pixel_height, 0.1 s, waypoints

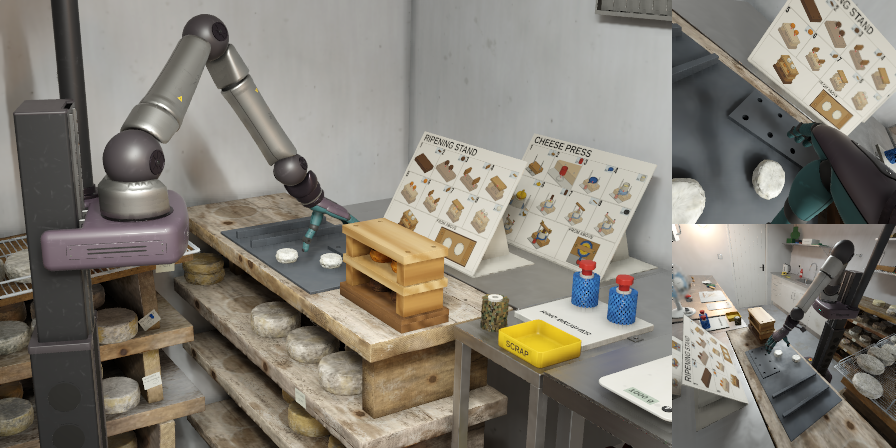R -15 706 2083, 0 100 0, 87 0 49, 96, tips 15 -22 118, 21 115 119, 4 116 119, -13 116 116, -28 113 96. Base. Camera 768, 0 30 95, 100 0 0

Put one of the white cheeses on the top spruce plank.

R330247055500500500500t498499500i500500500m500500500r500501499l500500500 B500500500
